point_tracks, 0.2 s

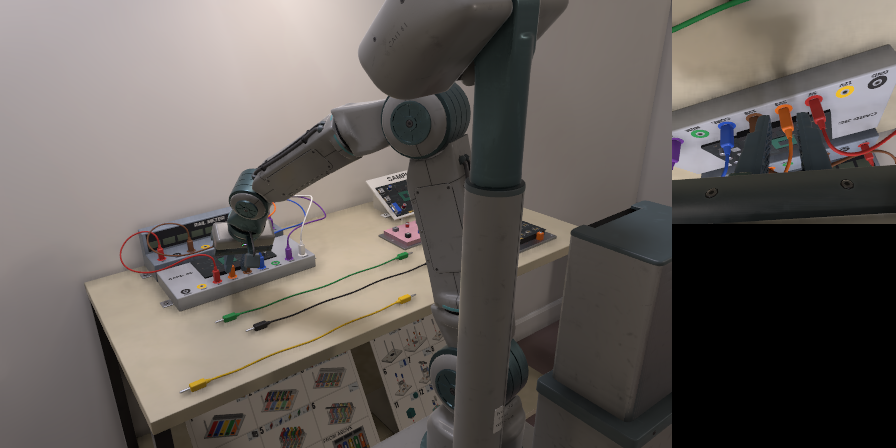R -204 83 1111, -27 60 75, -92 7 -39, 22. Base. Camera 570, -5 -92 -39
0: (243.7, 228.7, 1.021)
1: (245.1, 262.7, 1.119)
2: (224.8, 264.8, 1.103)
base: (0.000, 0.000, 0.000)

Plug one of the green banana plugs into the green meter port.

0: (243.6, 223.4, 1.021)
1: (246.0, 264.1, 1.110)
2: (225.2, 264.0, 1.097)
